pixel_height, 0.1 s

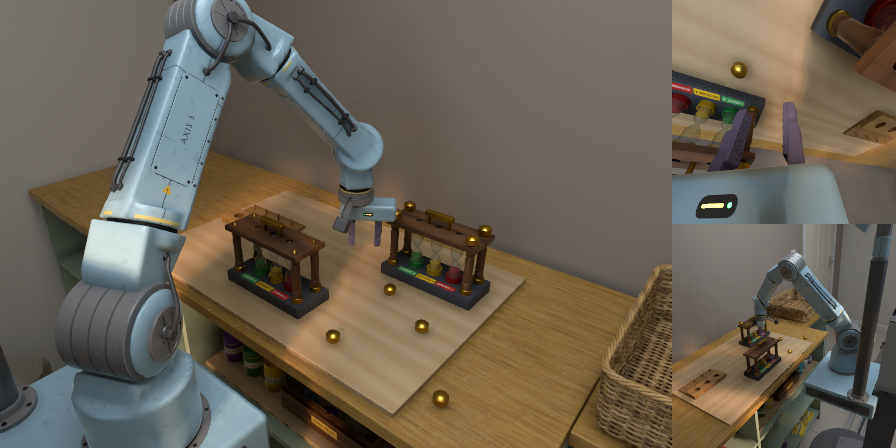R 34 477 876, -1 100 8, -100 -1 9, 39. Base. Camera 614, 0 45 89, 100 1 0

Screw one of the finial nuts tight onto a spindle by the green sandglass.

R371252102503527499500 B500500500
